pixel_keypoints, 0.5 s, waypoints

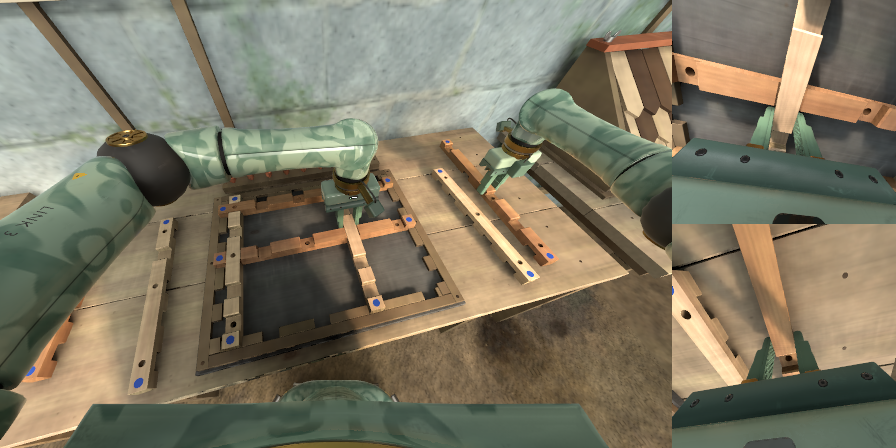R 421 -100 620, 0 59 81, 97 -19 13, 27. L 29 -8 538, 0 59 81, -97 19 -14, 27. Base. Head 0 54. Camera 453, 0 -59 -81

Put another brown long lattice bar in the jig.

R682383476649441483656439477 L513439502498498499522491502 B500500500 E499501
